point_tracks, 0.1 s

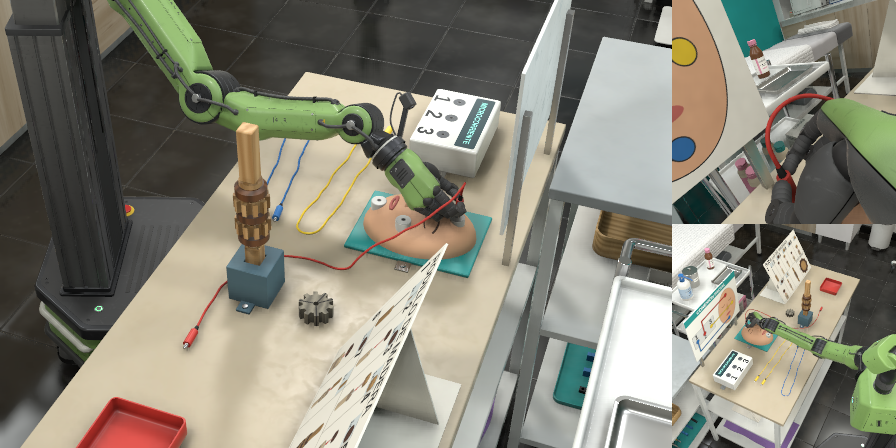R 212 -29 1719, 79 46 42, 8 59 -80, 2, tips 19 35 107, 19 57 108, 6 45 63, -10 43 56. Base. Camera 1155, 0 -77 -64
0: (407.5, 171.6, 1.669)
1: (460.8, 202.1, 1.727)
2: (463.1, 209.6, 1.710)
3: (0.019, 0.035, 0.107)
4: (0.019, 0.057, 0.108)
5: (0.006, 0.045, 0.063)
6: (-0.010, 0.043, 0.056)
base: (0.000, 0.000, 0.000)

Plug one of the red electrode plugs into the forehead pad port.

0: (407.7, 172.6, 1.670)
1: (459.2, 204.6, 1.731)
2: (461.4, 211.6, 1.715)
3: (0.020, 0.055, 0.093)
4: (0.023, 0.038, 0.095)
6: (-0.010, 0.044, 0.056)
